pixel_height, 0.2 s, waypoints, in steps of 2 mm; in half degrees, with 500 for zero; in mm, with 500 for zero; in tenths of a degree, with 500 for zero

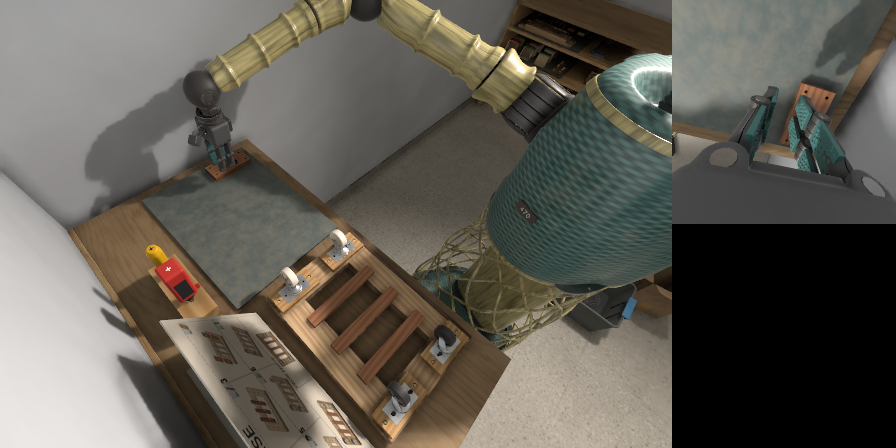R -290 688 704, 0 100 0, -72 0 69, 26. Base. Camera 1652, 6 81 58, 100 -8 0

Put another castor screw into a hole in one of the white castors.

R218156479500504500500 B500500500
